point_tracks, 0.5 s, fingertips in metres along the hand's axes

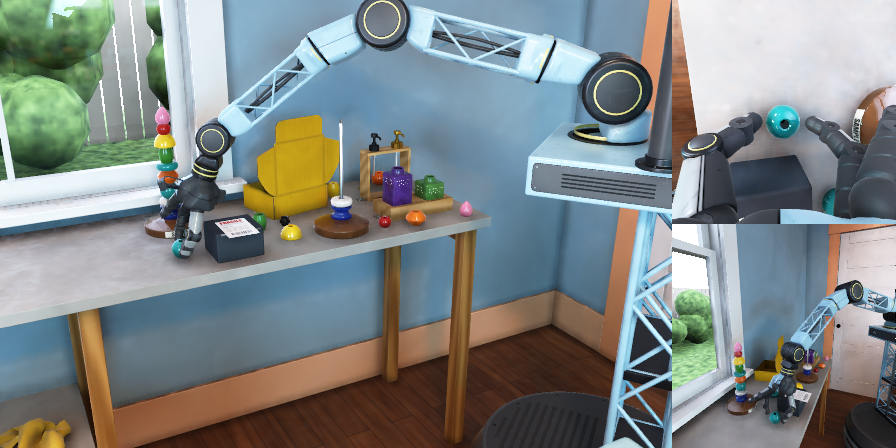R -376 42 1691, -35 88 32, -36 -44 83, 59, tips 0 -42 176, 30 125 157, 0 40 178, -30 122 160. Camera 666, -1 -94 -35
0: (195.7, 196.6, 1.653)
1: (184.5, 247.8, 1.659)
2: (178.9, 233.1, 1.724)
3 thumb: (0.000, -0.042, 0.176)
4 index: (0.030, 0.125, 0.157)
5 middle: (0.000, 0.040, 0.178)
6 ring: (-0.030, 0.122, 0.160)

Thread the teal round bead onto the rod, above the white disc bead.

0: (195.9, 200.2, 1.656)
1: (183.7, 248.9, 1.672)
2: (179.9, 238.9, 1.716)
3 thumb: (0.000, -0.035, 0.176)
5 middle: (0.000, 0.032, 0.178)
6 ring: (-0.030, 0.125, 0.157)
